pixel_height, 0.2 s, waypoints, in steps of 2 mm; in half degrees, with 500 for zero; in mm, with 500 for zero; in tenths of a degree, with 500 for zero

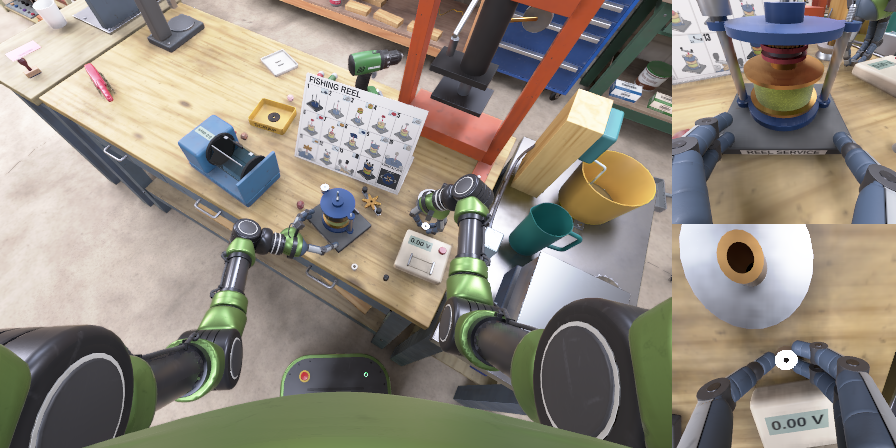R 277 885 456, 3 100 -2, 88 -3 -47, 16, tips 0 -17 145, 12 17 146, -12 16 147. L -45 868 433, 68 45 58, 62 8 -78, 109, tips 0 64 145, 12 -63 147, -12 -62 146. Base. Camera 1802, 0 89 46, 100 0 0

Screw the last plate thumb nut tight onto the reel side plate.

R425223462500500500484t500514494i500489496m500489495 L320231461499500503501t500500500i500501500m500499500 B500500500
